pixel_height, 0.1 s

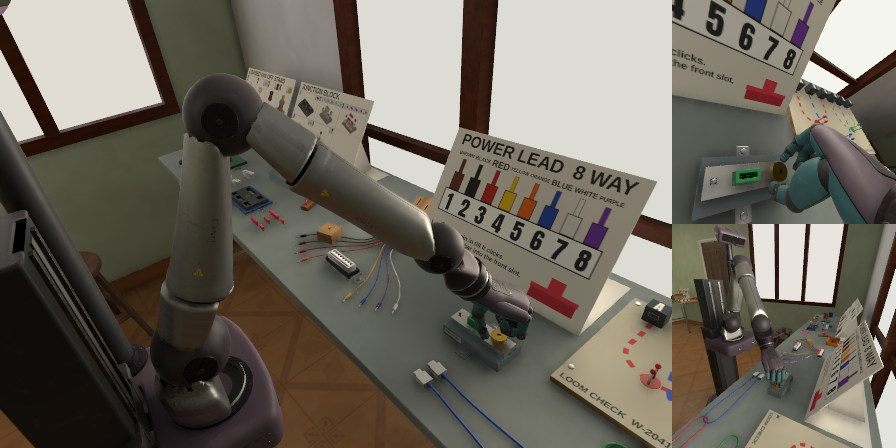R 215 593 527, -1 100 0, 100 1 2, 18, tips 15 24 124, 16 70 126, 7 43 74, -10 40 66, -22 39 60. Base. Camera 650, -7 53 84, 99 12 0

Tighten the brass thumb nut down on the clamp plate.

R498330060500467499501t500500500i500499500m500500500r500500500l500500500 B500500500
